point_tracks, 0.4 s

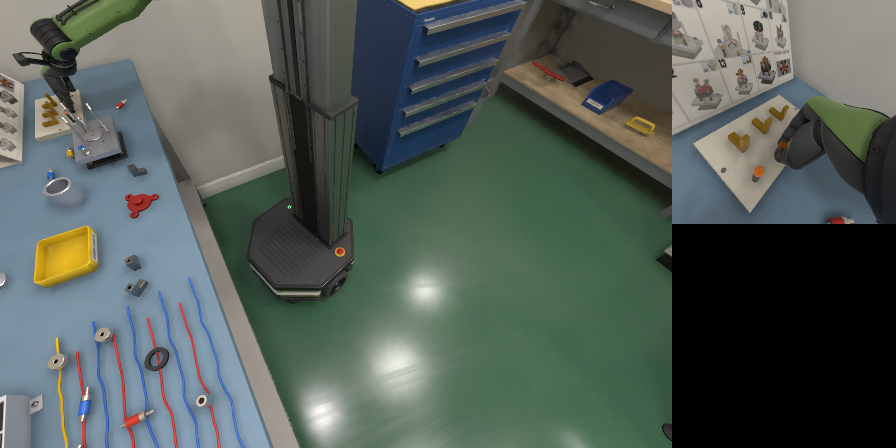R -810 -362 845, -18 70 69, -78 -53 33, 0, tips 15 35 124, 17 56 126, 6 44 68, -10 40 61. Base. Camera 1417, 2 -55 -83
0: (45.1, 59.1, 0.762)
1: (68.0, 104.3, 0.841)
2: (65.0, 101.7, 0.848)
3: (0.015, 0.035, 0.124)
4: (0.017, 0.056, 0.126)
5: (0.006, 0.044, 0.068)
6: (-0.010, 0.040, 0.061)
base: (0.000, 0.000, 0.000)

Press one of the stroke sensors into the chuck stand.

0: (43.9, 57.6, 0.758)
1: (67.0, 103.1, 0.838)
2: (64.0, 100.5, 0.845)
3: (0.017, 0.050, 0.119)
4: (0.019, 0.038, 0.119)
5: (0.006, 0.044, 0.065)
6: (-0.010, 0.041, 0.058)
